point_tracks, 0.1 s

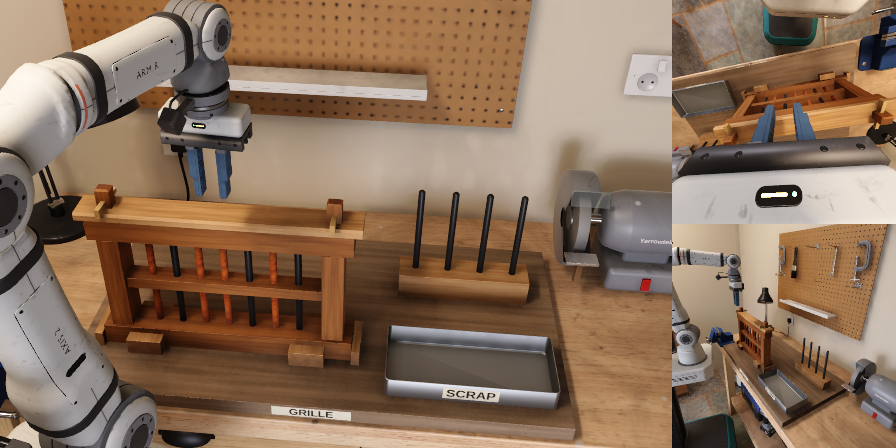R -169 -51 1069, 0 82 58, -98 -12 16, 24. Camera 1001, 1 -81 -58
0: (203.0, 106.5, 1.000)
1: (226.9, 187.2, 1.066)
2: (196.3, 183.8, 1.073)

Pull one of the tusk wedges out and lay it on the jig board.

0: (170.0, 102.5, 1.026)
1: (195.0, 181.0, 1.093)
2: (165.1, 178.0, 1.099)
